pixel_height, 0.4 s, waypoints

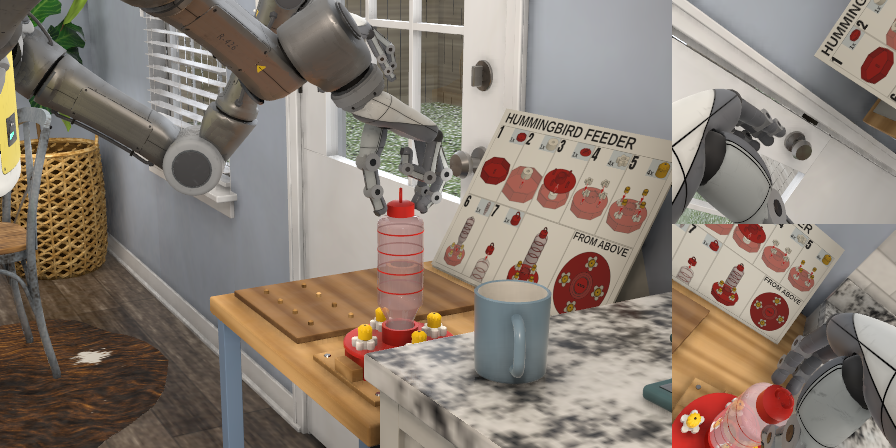R 77 283 1210, 0 100 0, 93 0 38, 39, tips 14 22 133, 26 77 135, 7 76 135, -11 45 62. L 34 195 1781, 12 95 30, -97 18 -18, 104, tips 9 10 133, 25 -112 135, 6 -113 135, -11 -113 131. Base. Camera 508, 0 25 97, 100 1 0

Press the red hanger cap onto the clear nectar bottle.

R400159275501500500531t497484501i499518500m500519501r500498508 L355079312499500500500 B500500501
